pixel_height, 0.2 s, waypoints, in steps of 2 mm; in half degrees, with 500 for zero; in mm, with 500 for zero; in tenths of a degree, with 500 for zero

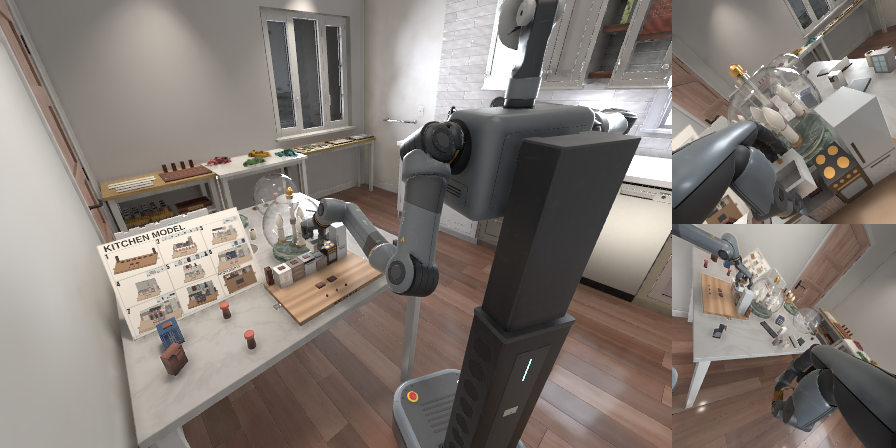R 548 319 1217, 0 100 1, -98 0 18, 1, tips 17 34 123, 25 59 124, 6 45 64, -14 43 56. L -106 531 909, -11 99 10, 62 15 -77, 47, tips 16 -14 124, 26 -77 125, 6 -77 125, -14 -42 56. Base. Camera 1524, -2 45 89, 100 5 0

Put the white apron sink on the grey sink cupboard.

R465156603500499500499t502507498i499494498m500500500r500500500 L314245488500500500486t502478497i499511499m500510498r500500500 B500500500
